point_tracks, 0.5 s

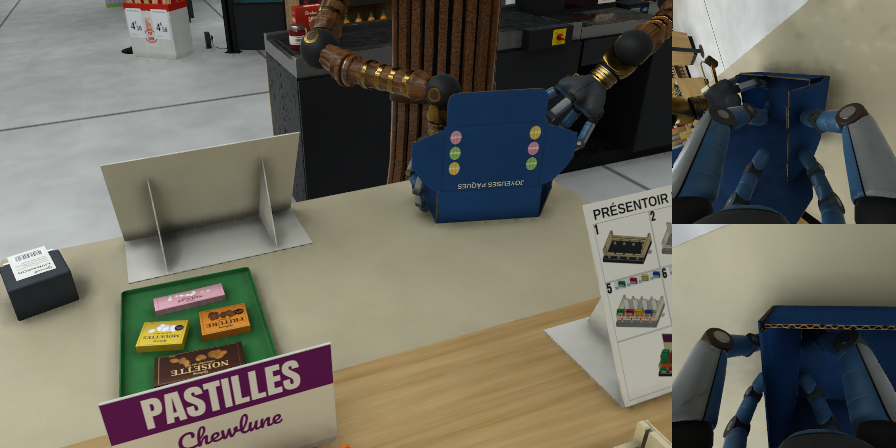R 254 -64 1552, 1 87 49, 75 32 -58, 69, tips 0 -44 179, 44 1 178, 0 44 178, -44 0 179. L 504 -212 1486, -64 69 34, 50 4 86, 70, tips 0 45 178, 45 0 179, 0 -45 179, -45 1 179. Base. Camera 735, -5 -87 -49
0: (436.9, 154.6, 1.494)
1: (419.3, 193.0, 1.578)
2: (448.4, 203.1, 1.526)
3: (0.000, -0.044, 0.179)
4: (0.044, 0.001, 0.178)
5: (0.000, 0.044, 0.178)
6: (-0.044, 0.000, 0.179)
10: (577.7, 99.9, 1.445)
11: (543.4, 139.6, 1.525)
12: (535.7, 133.7, 1.448)
13: (0.000, 0.045, 0.178)
14: (0.045, 0.000, 0.179)
15: (0.000, -0.045, 0.179)
16: (-0.045, 0.001, 0.179)
base: (0.000, 0.000, 0.000)

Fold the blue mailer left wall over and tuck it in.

0: (437.4, 160.0, 1.501)
1: (416.7, 197.0, 1.587)
2: (448.5, 209.1, 1.531)
4: (0.042, 0.001, 0.179)
5: (0.002, 0.053, 0.182)
6: (-0.045, 0.001, 0.179)
10: (533.2, 110.5, 1.450)
11: (510.5, 152.5, 1.535)
12: (497.5, 151.6, 1.463)
13: (0.000, 0.045, 0.179)
16: (-0.045, -0.001, 0.179)
